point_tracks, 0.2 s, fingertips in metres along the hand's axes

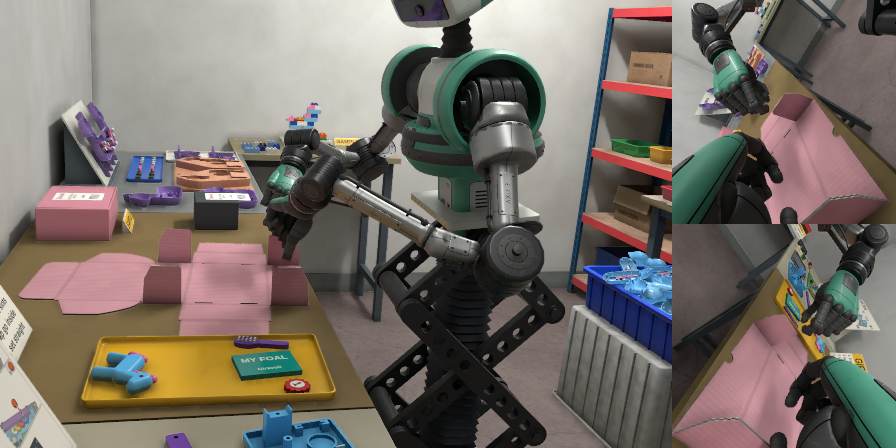R -125 9 1535, -39 92 7, 13 13 -98, 16, tips 18 25 107, 17 67 107, 6 44 75, -10 40 66, -21 39 59. L -100 55 1350, -41 86 31, 11 39 -92, 14, tips 18 -26 106, 17 -68 108, 6 -43 74, -10 -40 66, -21 -39 59. Base. Camera 495, 6 -97 -25
0: (297.8, 175.3, 1.527)
1: (275.6, 226.3, 1.552)
2: (276.4, 228.6, 1.517)
3 thumb: (0.018, 0.025, 0.107)
4 index: (0.017, 0.067, 0.107)
5 middle: (0.006, 0.044, 0.075)
6 ring: (-0.010, 0.040, 0.066)
7 little: (-0.021, 0.039, 0.059)
10: (306.8, 196.8, 1.312)
11: (281.7, 256.5, 1.334)
12: (280.9, 248.7, 1.366)
13 thumb: (0.018, -0.026, 0.106)
14 index: (0.017, -0.068, 0.108)
15 middle: (0.006, -0.043, 0.074)
16 ring: (-0.010, -0.040, 0.066)
17 little: (-0.021, -0.039, 0.059)
base: (0.000, 0.000, 0.000)

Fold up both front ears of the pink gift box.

0: (297.7, 174.8, 1.540)
1: (275.6, 223.2, 1.579)
2: (276.3, 227.4, 1.545)
3 thumb: (0.017, 0.026, 0.106)
5 middle: (0.006, 0.044, 0.074)
7 little: (-0.022, 0.039, 0.059)
10: (307.4, 199.5, 1.301)
11: (282.9, 261.7, 1.309)
12: (282.0, 255.7, 1.342)
